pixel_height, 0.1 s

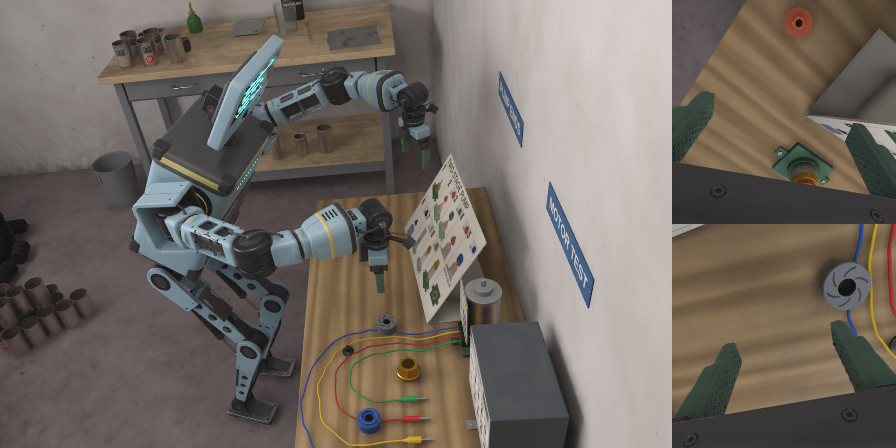R -13 1138 1221, -1 100 0, -2 0 -100, 75. L 129 1044 1660, 0 100 0, 43 0 -90, 110. Base. Camera 1256, -7 61 79, 99 12 0

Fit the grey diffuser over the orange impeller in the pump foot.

R382295090500500500500 L414155213
